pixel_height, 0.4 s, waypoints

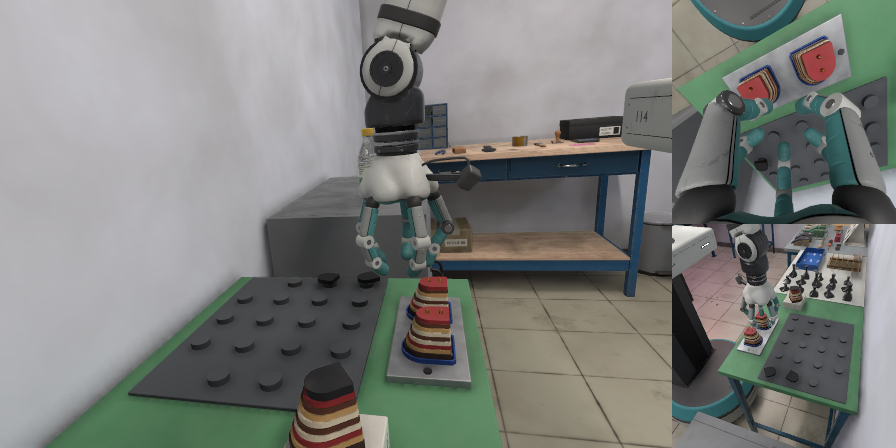R 76 198 526, 0 100 -1, -100 0 4, 54, tips 0 -35 146, 33 -10 147, 21 28 146, -20 28 146, -33 -10 147. Base. Camera 303, -2 26 97, 100 9 0

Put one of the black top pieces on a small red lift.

R365258055501456500501t500500500i501500500m500500500r500501500l500500500 B500500500
